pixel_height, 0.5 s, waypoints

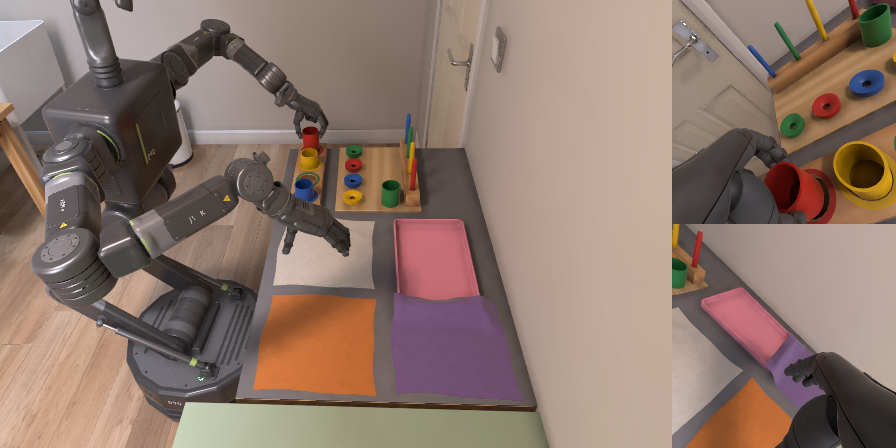R -68 679 689, 0 100 0, 99 0 12, 96, tips 15 -12 123, 21 106 124, 4 106 125, -13 107 122, -28 104 102. L -111 803 1337, 0 100 0, -99 0 -12, 46, tips 15 -14 124, 24 -75 125, 6 -75 125, -10 -43 56, -22 -42 51. Base. Camera 891, -2 67 74, 100 4 0

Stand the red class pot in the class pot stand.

R314245212t500500500i500500500m500500500r500500500l500500500 L311138071500500500485t501478496i498512498m500510497r500501500l501501501 B500500500
